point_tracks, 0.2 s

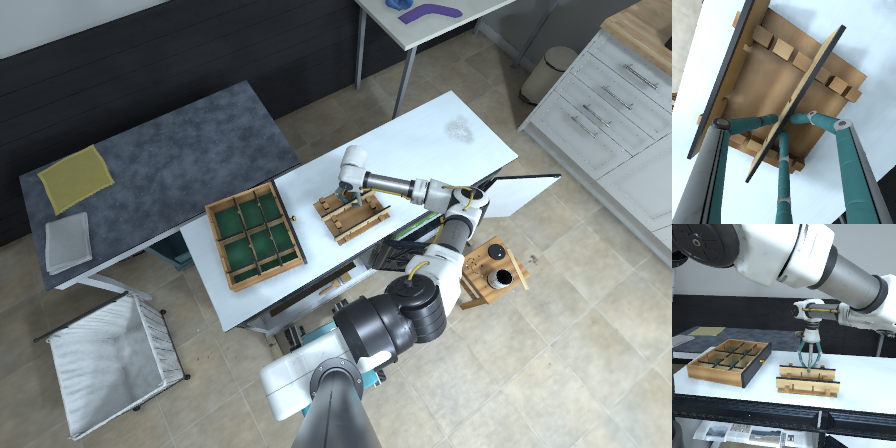R 61 -96 1234, 0 38 93, -52 -79 32, 21, tips 0 -17 200, 15 9 199, -15 9 199. Camera 1157, 0 -38 -92
0: (351.2, 185.4, 1.123)
1: (352.4, 203.6, 1.227)
2: (347.1, 195.9, 1.240)
3: (0.000, -0.017, 0.200)
4: (0.015, 0.009, 0.199)
5: (-0.015, 0.009, 0.199)

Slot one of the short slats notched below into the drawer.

0: (351.2, 185.4, 1.123)
1: (352.0, 203.0, 1.228)
2: (347.5, 196.6, 1.239)
3: (0.000, -0.012, 0.200)
4: (0.011, 0.007, 0.199)
5: (-0.012, 0.007, 0.199)
